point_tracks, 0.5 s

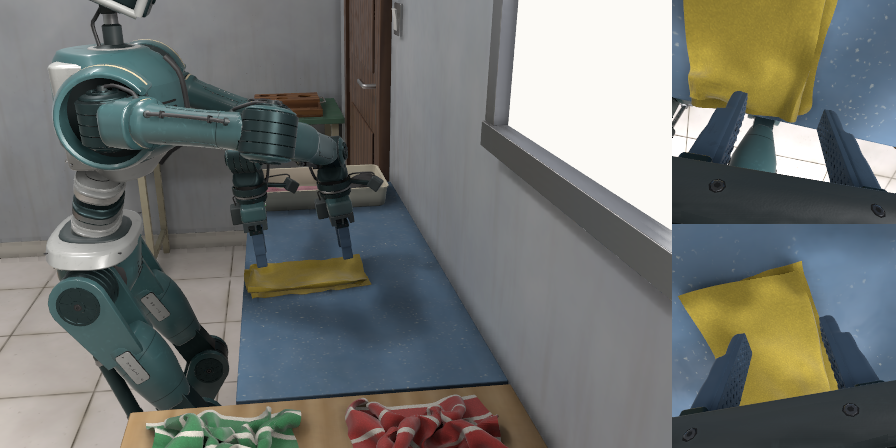R 19 48 1371, 16 91 38, 14 36 -92, 56. L -153 63 1339, 11 92 37, 13 35 -93, 58. Base. Camera 1428, -2 -93 -37
0: (334.8, 192.8, 1.326)
1: (341.4, 238.9, 1.407)
2: (346.8, 253.1, 1.336)
10: (250.9, 198.7, 1.294)
11: (260.8, 261.3, 1.303)
12: (259.9, 246.2, 1.375)
base: (0.000, 0.000, 0.000)

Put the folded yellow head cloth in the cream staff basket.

0: (313.6, 171.8, 1.365)
1: (319.8, 214.2, 1.466)
2: (328.8, 234.0, 1.356)
10: (231.0, 176.7, 1.333)
11: (236.7, 242.0, 1.321)
12: (234.2, 221.4, 1.431)
